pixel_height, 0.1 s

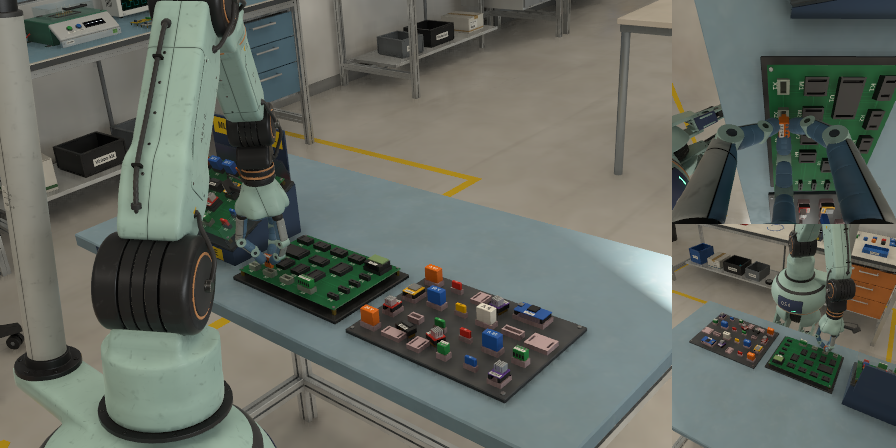R -186 685 1345, -1 100 2, 96 1 28, 10, tips 0 -13 146, 11 7 146, -11 6 146. Base. Camera 740, -4 43 90, 100 9 0

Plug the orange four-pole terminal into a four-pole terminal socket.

R267256053500500500490t500515493i482488488m519489488 B500500500
